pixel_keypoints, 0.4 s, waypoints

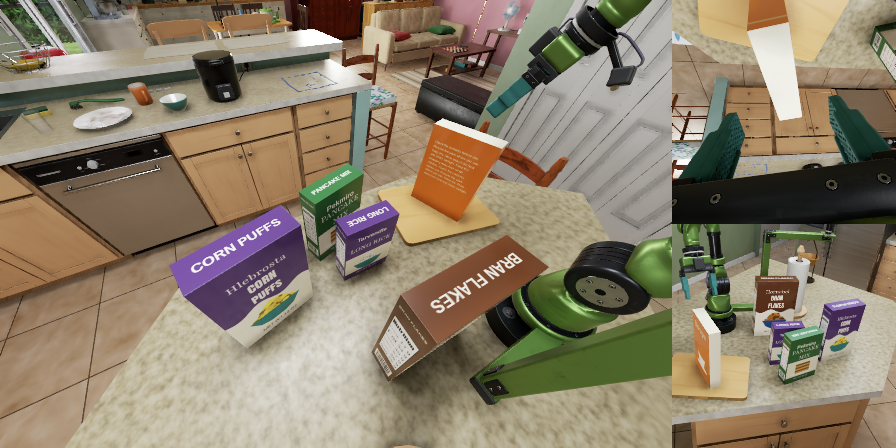R 355 -256 479, -32 33 89, -72 52 -46, 82. Camera 544, 0 -65 -76

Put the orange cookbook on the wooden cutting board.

done
